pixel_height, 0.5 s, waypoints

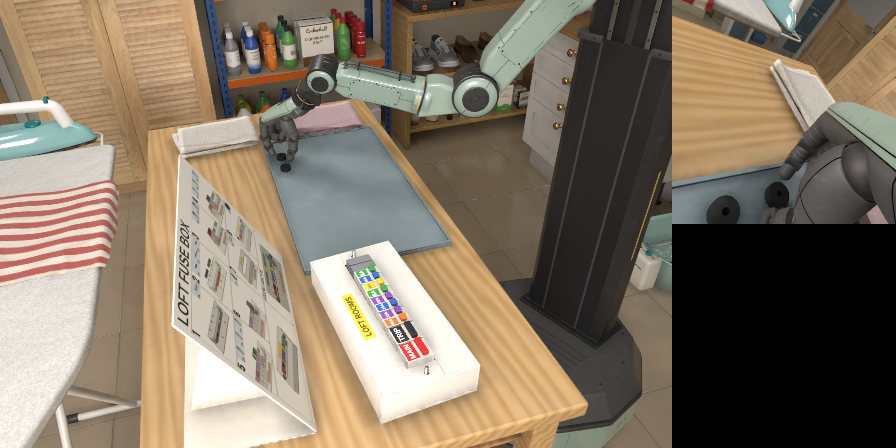R -180 706 1297, -4 100 2, -86 -5 51, 20, tips 19 28 149, 20 84 150, 8 52 90, -13 48 80. Base. Camera 735, -3 59 81, 100 5 0

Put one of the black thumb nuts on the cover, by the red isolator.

R280152030500500500486t500510500i501490500m500500500r500500500 B500500500
